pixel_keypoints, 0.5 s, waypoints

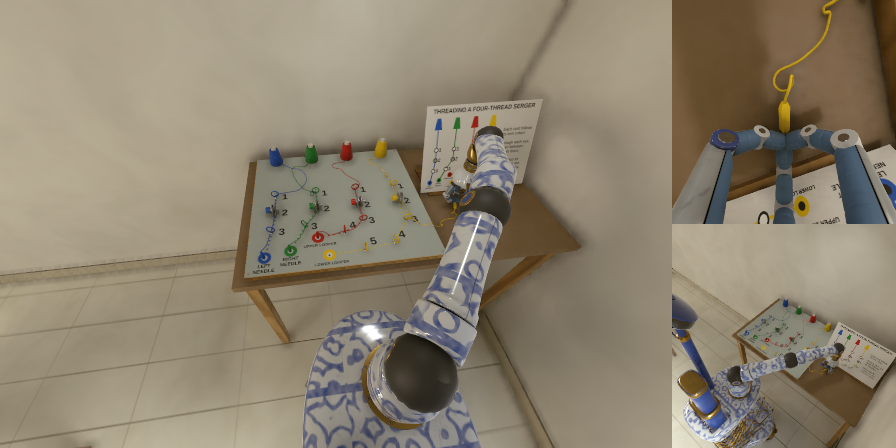R 441 -84 899, -2 65 76, -66 -57 48, 0, tips 0 -7 133, 7 5 133, -6 4 132. Base. Head -6 51. Camera 1426, 0 -62 -78

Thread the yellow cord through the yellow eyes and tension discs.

R633422464620463472615459472t500503498i496497497m503497497 B500500500 E501500
